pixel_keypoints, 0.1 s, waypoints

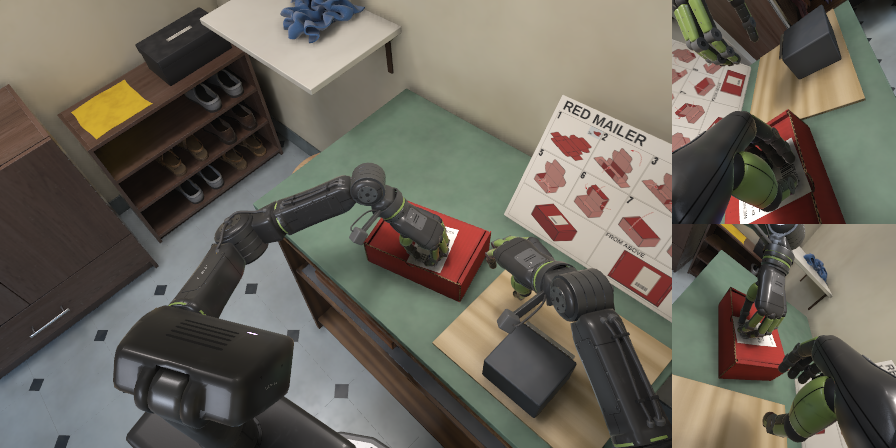R 311 97 937, 15 38 91, -45 -79 41, 52, tips 15 13 124, 21 80 125, 4 80 125, -13 80 122, -27 83 109. L 186 72 1091, 20 57 80, -89 -25 39, 13, tips 13 -31 123, 22 -57 124, 4 -61 125, -13 -61 121, -28 -63 109. Base. Camera 1025, -17 -59 -79

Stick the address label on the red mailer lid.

R679546500681605498656552501t500500500i500499500m500500500r500499500l500499500 L583503503576545505598554499t501504501i499483499m501490500r500496500l500496500 B500500500
